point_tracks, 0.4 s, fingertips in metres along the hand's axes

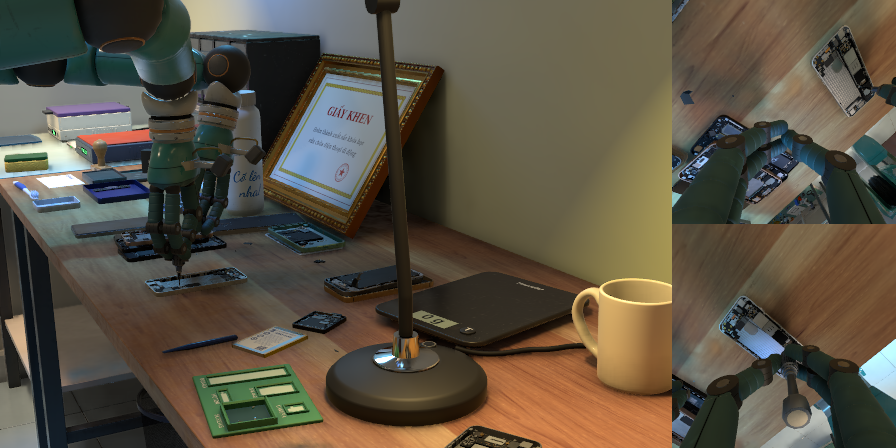R -209 32 1246, 3 97 25, -32 24 -92, 3, tips 0 -9 145, 12 9 146, -12 13 145. L -206 -1 1389, -18 98 1, -34 -5 -94, 0, tips 0 6 145, 12 -4 146, -12 -3 146. Base. Camera 391, -2 -97 -25
0: (173.3, 158.8, 1.216)
1: (183.5, 244.5, 1.257)
2: (175.4, 249.1, 1.236)
3 thumb: (0.000, -0.009, 0.145)
4 index: (0.012, 0.009, 0.146)
5 middle: (-0.012, 0.013, 0.145)
10: (211.9, 143.8, 1.388)
11: (194.3, 222.3, 1.380)
12: (200.7, 223.0, 1.399)
13 thumb: (0.000, 0.006, 0.145)
14 index: (0.012, -0.004, 0.146)
15 middle: (-0.012, -0.003, 0.146)
base: (0.000, 0.000, 0.000)

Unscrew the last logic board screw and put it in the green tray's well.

0: (173.4, 159.9, 1.216)
1: (183.1, 245.9, 1.255)
2: (176.0, 249.9, 1.237)
3 thumb: (0.000, 0.011, 0.135)
4 index: (0.012, -0.001, 0.142)
5 middle: (-0.012, -0.009, 0.135)
10: (212.1, 143.9, 1.388)
11: (194.5, 222.3, 1.380)
12: (200.9, 223.0, 1.399)
13 thumb: (0.000, 0.004, 0.144)
14 index: (0.012, -0.002, 0.145)
15 middle: (-0.012, -0.002, 0.146)
